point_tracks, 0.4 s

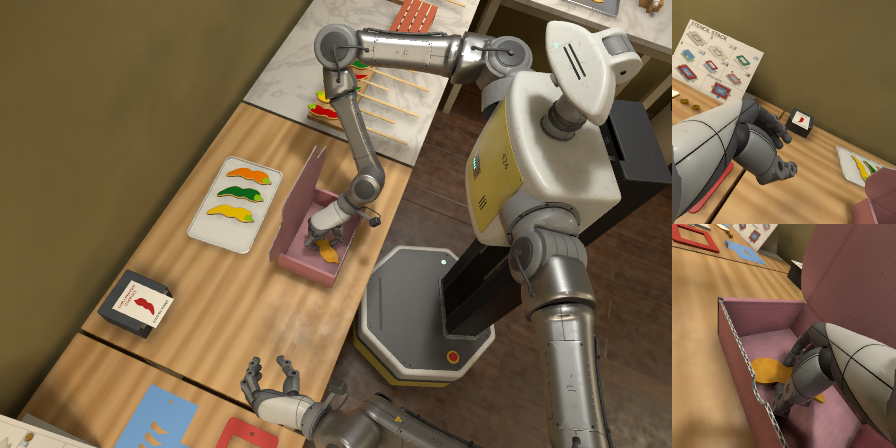R -34 63 1267, -7 62 78, -95 19 -24, 16, tips 16 27 122, 18 72 123, 7 47 75, -11 44 67. L -133 277 906, -25 -43 87, 97 -16 20, 30, tips 15 -27 134, 25 -74 136, 6 -73 135, -11 -75 131. Base. Camera 1145, 11 -48 -87
0: (325.1, 218.6, 1.173)
1: (329.0, 244.6, 1.271)
2: (316.6, 247.2, 1.262)
3: (0.016, 0.027, 0.122)
4: (0.018, 0.072, 0.123)
5: (0.007, 0.047, 0.075)
6: (-0.011, 0.044, 0.067)
10: (276.6, 410.7, 0.802)
11: (280.4, 360.3, 0.911)
12: (255.4, 365.8, 0.900)
13: (0.015, -0.027, 0.134)
14: (0.025, -0.074, 0.136)
15: (0.006, -0.073, 0.135)
16: (-0.011, -0.075, 0.131)
base: (0.000, 0.000, 0.000)

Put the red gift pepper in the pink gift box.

0: (325.7, 216.0, 1.160)
1: (329.0, 242.6, 1.257)
2: (317.6, 245.0, 1.250)
3: (0.016, 0.029, 0.122)
4: (0.019, 0.069, 0.122)
5: (0.007, 0.047, 0.073)
6: (-0.011, 0.045, 0.065)
10: (276.7, 410.6, 0.802)
11: (280.5, 360.2, 0.910)
12: (255.5, 365.7, 0.900)
13: (0.015, -0.028, 0.134)
14: (0.025, -0.073, 0.135)
